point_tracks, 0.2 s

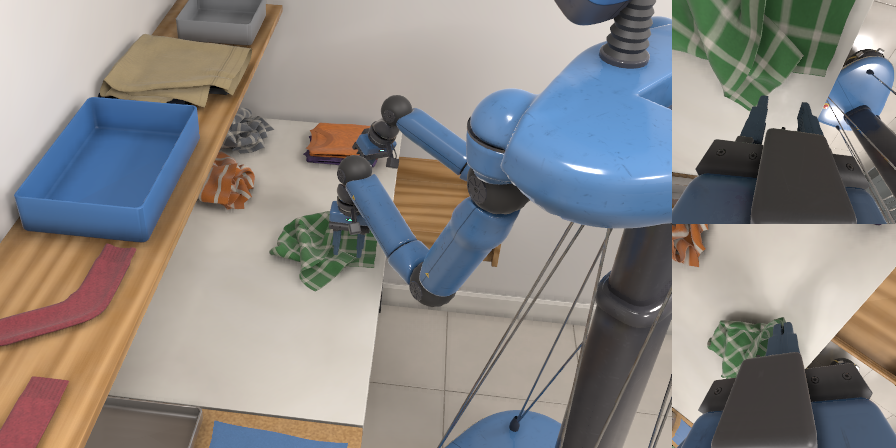R 61 -139 2110, -38 60 71, 80 -17 58, 2. L 29 60 1941, -6 79 61, 99 12 -7, 44. Base. Camera 2083, 2 -79 -62
0: (377.7, 138.6, 2.025)
1: (355.0, 170.1, 2.104)
2: (361.7, 168.9, 2.116)
10: (350.5, 208.0, 1.868)
11: (360.4, 249.8, 1.939)
12: (333.7, 246.5, 1.943)
base: (0.000, 0.000, 0.000)

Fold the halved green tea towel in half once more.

0: (377.7, 138.6, 2.025)
1: (355.3, 170.1, 2.104)
2: (361.3, 169.0, 2.116)
10: (351.0, 208.1, 1.870)
11: (361.1, 249.8, 1.942)
12: (334.5, 246.5, 1.946)
base: (0.000, 0.000, -0.001)
